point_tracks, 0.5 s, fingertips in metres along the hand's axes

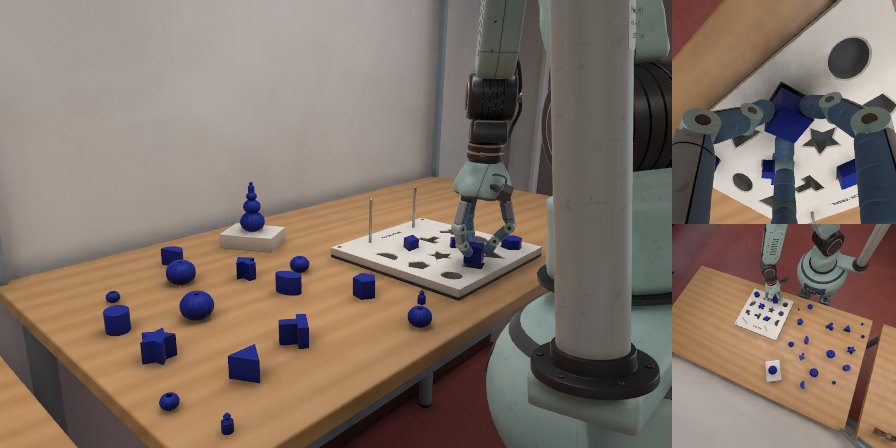R 244 38 957, -1 96 29, -92 -12 37, 27, tips 0 -17 145, 21 12 146, -20 12 145. Base. Camera 365, 0 -96 -29
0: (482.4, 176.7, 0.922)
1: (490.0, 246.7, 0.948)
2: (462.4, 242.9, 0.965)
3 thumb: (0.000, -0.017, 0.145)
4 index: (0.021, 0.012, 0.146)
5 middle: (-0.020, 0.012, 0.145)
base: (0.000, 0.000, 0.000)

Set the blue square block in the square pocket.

0: (481.9, 184.4, 0.925)
1: (485.0, 253.4, 0.954)
2: (466.3, 250.6, 0.966)
3 thumb: (0.000, -0.016, 0.144)
4 index: (0.007, 0.008, 0.141)
5 middle: (-0.010, 0.010, 0.142)
